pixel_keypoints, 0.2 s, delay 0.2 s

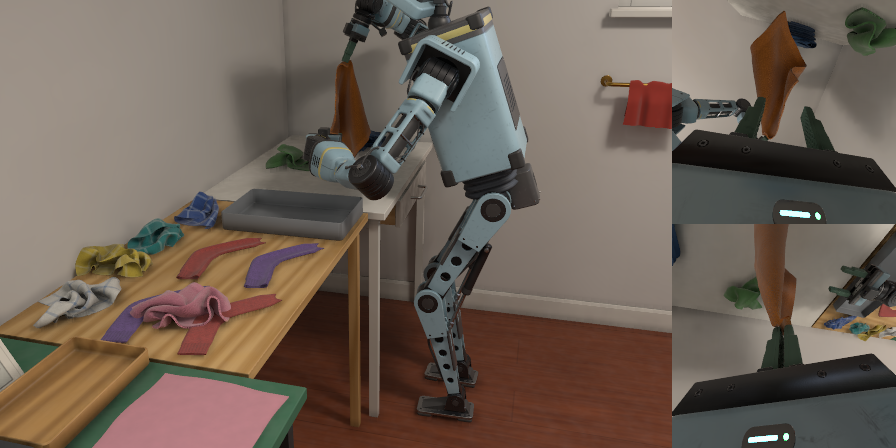R 35 -579 2331, -39 89 22, 25 34 -91, 4. L -17 -294 2235, 22 -32 92, -98 -6 21, 51. Base. Camera 1489, -2 -93 -36

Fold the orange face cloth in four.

R520204504507252499509253503 L489378504486366504506368505 B500500500
